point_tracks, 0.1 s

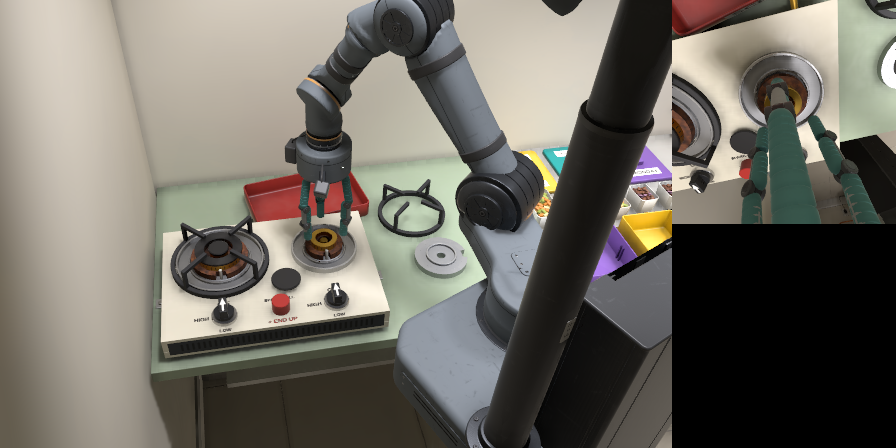R -24 1 1276, -1 74 67, 76 -43 49, 65. Base. Camera 987, 1 -74 -67
0: (322.8, 175.3, 1.196)
1: (306.0, 232.8, 1.255)
2: (339.1, 214.4, 1.297)
base: (0.000, 0.000, 0.000)

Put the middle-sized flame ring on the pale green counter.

0: (322.7, 179.3, 1.202)
1: (306.1, 236.3, 1.261)
2: (339.0, 217.7, 1.303)
